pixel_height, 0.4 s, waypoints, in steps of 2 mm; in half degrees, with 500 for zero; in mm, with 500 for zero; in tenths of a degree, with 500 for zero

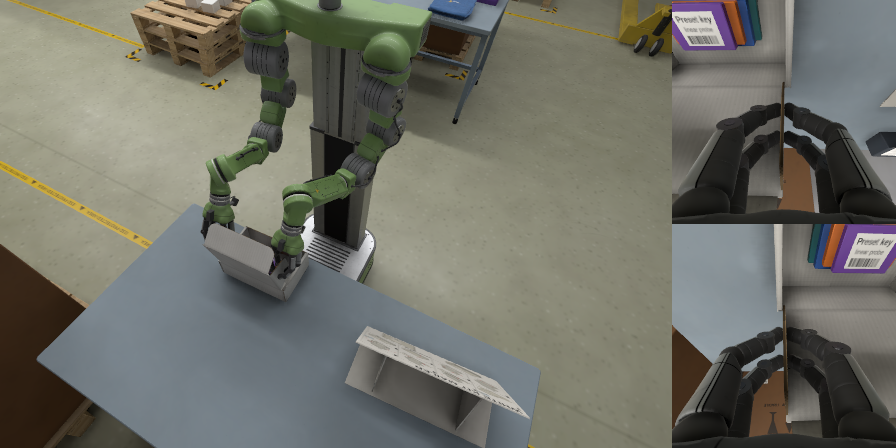R -359 982 640, -17 89 -43, 92 -1 -40, 0, tips 19 -5 146, 18 8 146, -18 8 146, -18 -5 146. L -143 981 538, -22 89 -40, 88 1 -47, 0, tips 19 5 147, 18 -8 146, -18 -8 146, -18 6 146. Base. Camera 1959, 2 80 59, 100 -2 0

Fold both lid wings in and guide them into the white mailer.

R222241483481512511500t500514493i500480490m500483491r500518490 L282267484480488508501t500486493i500519490m500517492r500484492 B500500500
